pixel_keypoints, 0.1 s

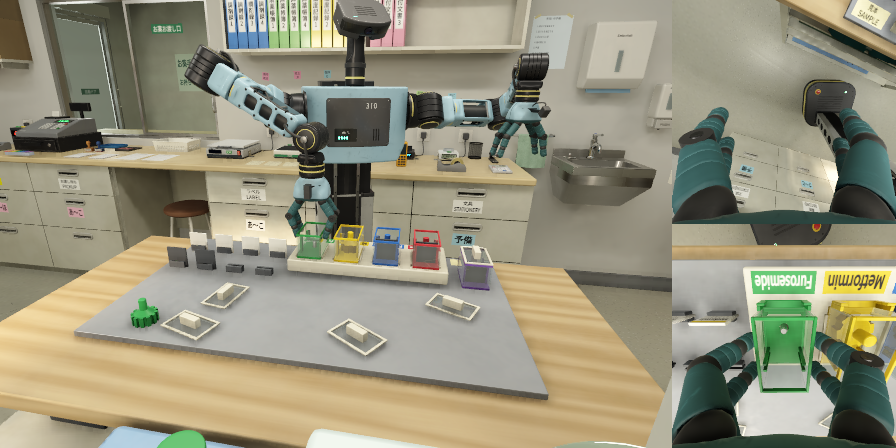R -56 15 934, 0 94 33, 98 6 -17, 52, tips 19 -34 131, 19 35 131, -19 35 131, -19 -34 131. L 512 -204 1084, -1 94 34, -99 5 -16, 112, tips 19 66 131, 19 -66 131, -19 -66 131, -19 66 131. Base. Camera 1281, 0 -94 -34

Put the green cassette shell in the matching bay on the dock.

R475437501460506501492510500t500498500i500502500m500502500r500498500 L687324500 B500500500
